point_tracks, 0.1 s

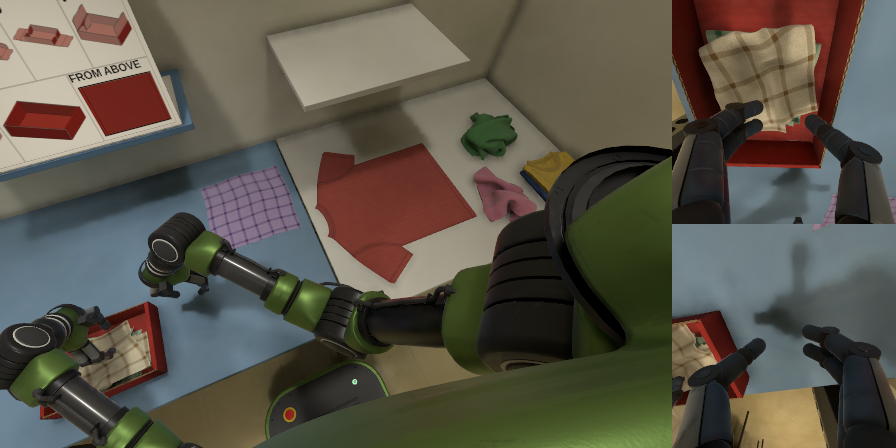R -354 158 763, 0 50 86, 95 -27 16, 40, tips 0 -29 145, 12 28 146, -12 28 146. L -531 264 735, 0 51 86, -35 -81 47, 46, tips 0 32 145, 12 -31 146, -12 -31 147. Base. Camera 842, 0 -50 -86
0: (163.5, 270.2, 0.660)
1: (173.6, 293.0, 0.758)
2: (199.5, 285.3, 0.768)
3: (0.000, -0.029, 0.145)
4: (0.012, 0.028, 0.146)
5: (-0.012, 0.028, 0.146)
10: (65.7, 326.1, 0.632)
11: (103.5, 324.3, 0.751)
12: (103.6, 352.3, 0.720)
13: (0.000, 0.032, 0.145)
14: (0.012, -0.031, 0.146)
15: (-0.012, -0.031, 0.147)
base: (0.000, 0.000, 0.000)

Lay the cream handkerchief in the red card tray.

0: (163.5, 270.2, 0.660)
1: (173.7, 293.0, 0.759)
2: (199.6, 285.2, 0.768)
5: (-0.012, 0.029, 0.146)
10: (65.9, 326.3, 0.632)
11: (103.7, 325.1, 0.750)
12: (103.9, 351.8, 0.721)
13: (0.000, 0.028, 0.145)
14: (0.012, -0.027, 0.146)
15: (-0.012, -0.027, 0.147)
